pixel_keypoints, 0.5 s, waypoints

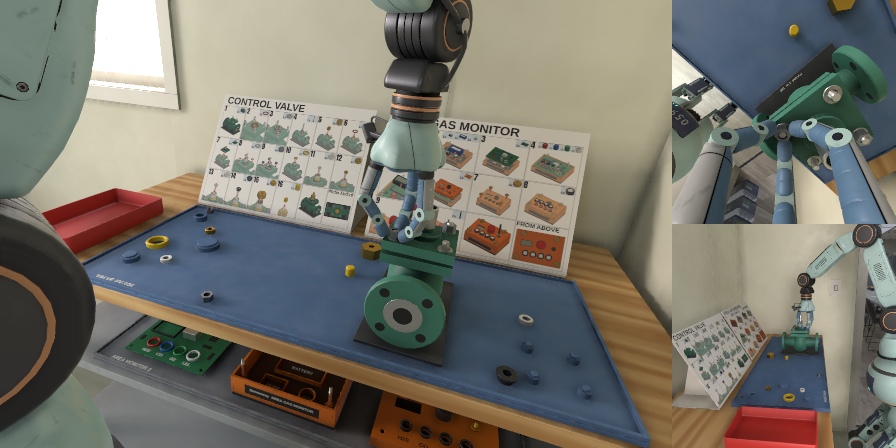R 85 5 524, -7 91 41, 100 7 3, 17, tips 0 -18 146, 14 7 146, -13 8 146. Base. Camera 1238, 6 -91 -41

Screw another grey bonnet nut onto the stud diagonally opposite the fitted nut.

R571376503554508480564498523t500502500i500501501m500499501 B499500500
